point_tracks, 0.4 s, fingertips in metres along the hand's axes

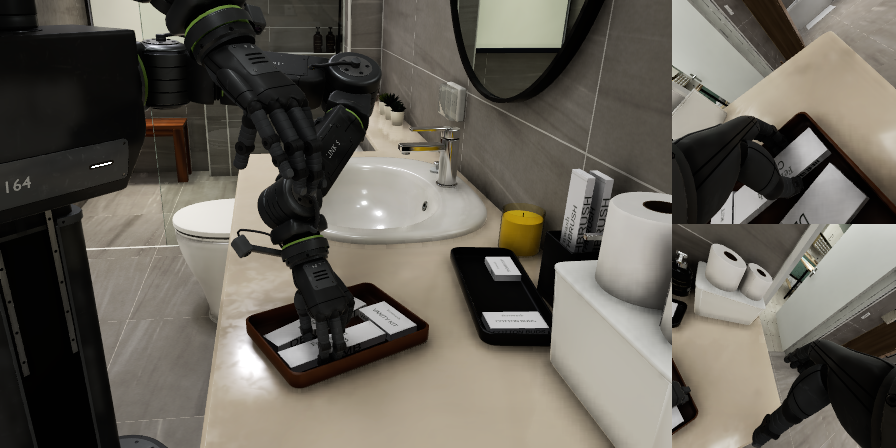R -57 -53 548, -1 92 38, 78 24 -57, 81, tips 13 -10 103, 18 89 104, 3 90 105, -11 90 102, -24 88 86. L -25 167 766, -1 92 38, -52 -33 79, 35, tips 12 -15 105, 20 -63 105, 5 -63 105, -8 -35 47, -18 -35 43. Camera 1249, 1 -92 -38
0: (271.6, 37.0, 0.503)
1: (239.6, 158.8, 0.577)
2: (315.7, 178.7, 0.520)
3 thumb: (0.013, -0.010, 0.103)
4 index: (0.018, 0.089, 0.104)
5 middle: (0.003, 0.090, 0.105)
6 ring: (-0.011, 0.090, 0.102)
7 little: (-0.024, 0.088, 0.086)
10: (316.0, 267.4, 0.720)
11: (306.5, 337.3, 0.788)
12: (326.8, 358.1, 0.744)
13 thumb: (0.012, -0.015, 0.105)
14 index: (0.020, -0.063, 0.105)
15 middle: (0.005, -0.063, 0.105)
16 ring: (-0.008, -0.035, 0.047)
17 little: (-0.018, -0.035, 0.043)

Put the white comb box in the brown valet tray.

0: (271.6, 37.2, 0.503)
1: (239.7, 158.9, 0.577)
2: (315.9, 178.8, 0.520)
10: (316.1, 267.9, 0.720)
11: (306.4, 337.4, 0.789)
12: (327.2, 359.2, 0.743)
13 thumb: (0.013, -0.014, 0.105)
14 index: (0.020, -0.065, 0.105)
15 middle: (0.005, -0.065, 0.105)
